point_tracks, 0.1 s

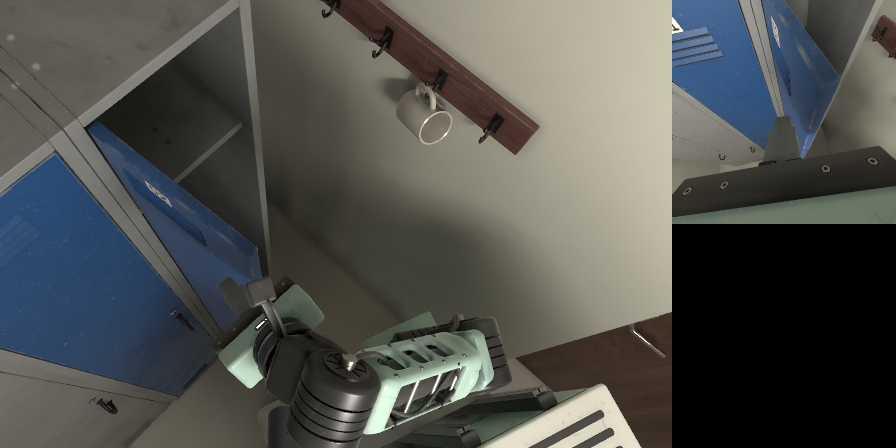R -127 80 687, -56 -38 74, 72 -66 21, 0. Camera 2594, 8 -33 -94
0: (278.0, 341.6, 0.599)
1: (223.9, 294.6, 0.685)
2: (236.4, 283.4, 0.689)

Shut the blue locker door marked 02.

0: (284.6, 328.9, 0.602)
1: (231.5, 284.1, 0.691)
2: (243.9, 273.0, 0.695)
